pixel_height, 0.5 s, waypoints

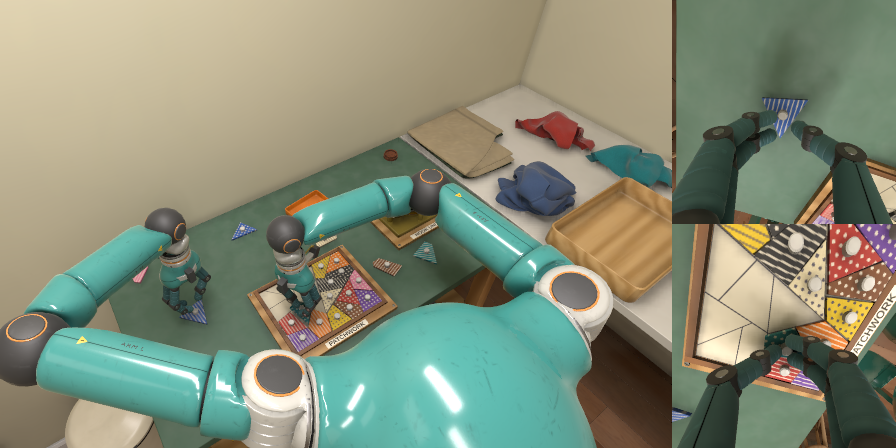R -87 837 530, 5 100 -2, 85 -6 -52, 4, tips 0 -11 145, 12 10 146, -12 11 147. L -332 827 539, -3 100 -4, 62 5 78, 15, tips 0 17 146, 12 -16 147, -12 -16 146. Base. Camera 882, -1 73 68, 100 1 0

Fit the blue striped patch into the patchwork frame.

R299307036500500500496t500505498i500496499m500496498 L194308020500502500490t500495500i500505500m500505500 B500500500
